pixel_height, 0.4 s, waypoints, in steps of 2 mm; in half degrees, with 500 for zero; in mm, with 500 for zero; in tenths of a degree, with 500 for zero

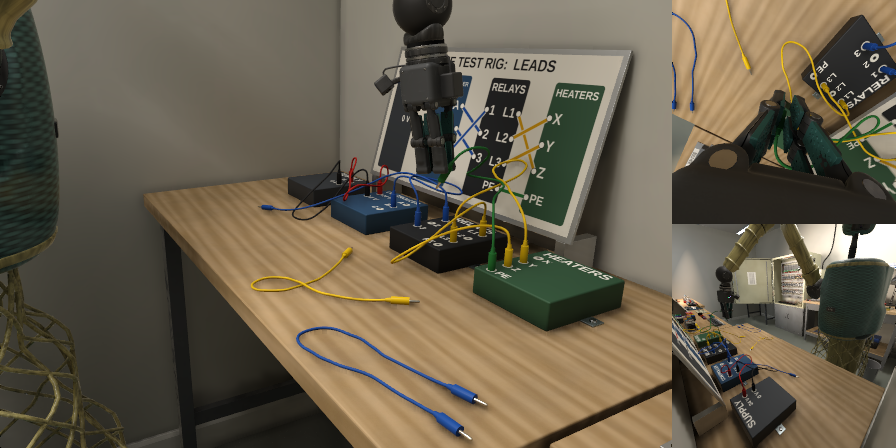R 155 177 884, 12 99 -9, 63 0 78, 11. Base. Camera 1230, 0 30 95, 100 0 0

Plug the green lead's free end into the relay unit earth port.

R437155526471530473490 B500500500
